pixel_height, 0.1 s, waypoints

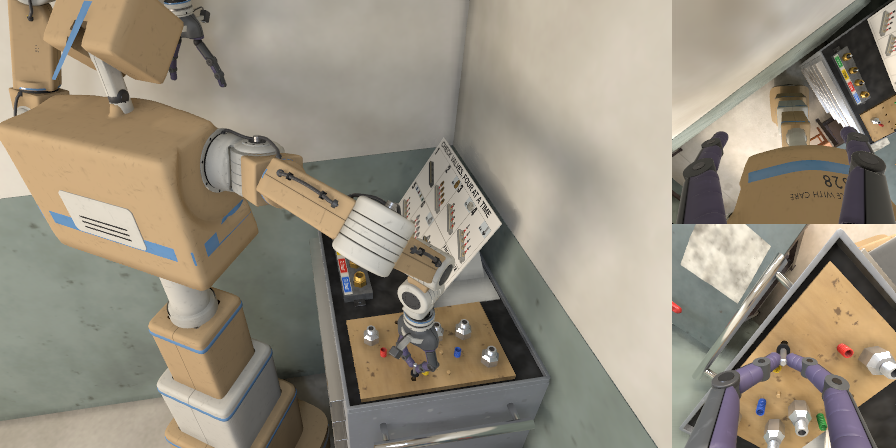R 122 872 583, 0 100 0, -71 1 70, 4, tips 0 -11 145, 0 9 146. L -365 406 1099, 0 100 0, 91 0 -42, 126, tips 0 75 146, 0 -74 147. Base. Camera 941, -4 63 78, 100 6 0

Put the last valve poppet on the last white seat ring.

R413356085500498500496t500509496i500485493 L196077535500500500500 B500500501
